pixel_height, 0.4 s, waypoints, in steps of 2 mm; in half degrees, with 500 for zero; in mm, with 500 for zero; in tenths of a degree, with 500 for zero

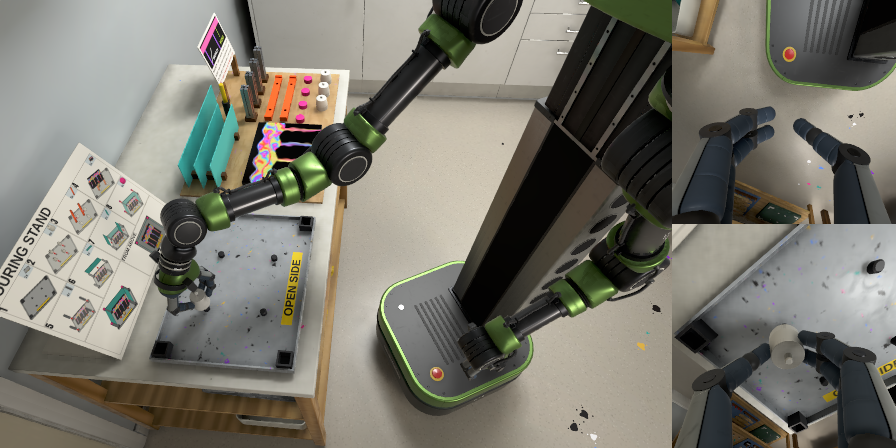R -337 867 412, 3 100 5, 57 -6 82, 27, tips 0 -21 144, 12 23 146, -12 23 146. L 351 1146 331, -4 100 -2, 93 4 37, 20, tips 0 19 145, 12 -18 146, -12 -18 146. Base. Camera 1748, -2 82 58, 100 2 0

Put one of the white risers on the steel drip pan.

R198300432499500501485t500528487i500473489m500473489 L477367301500500500501t500500501i500500501m500500501 B500500500
